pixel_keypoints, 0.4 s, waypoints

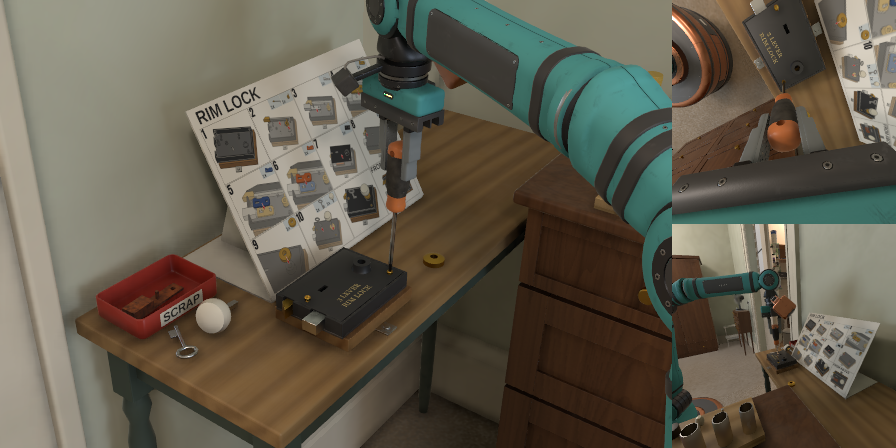R 84 -79 1149, -1 86 50, -62 -40 67, 31. Base. Camera 725, 1 -87 -50

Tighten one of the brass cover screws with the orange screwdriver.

R564290497560420505562411490 B500500500
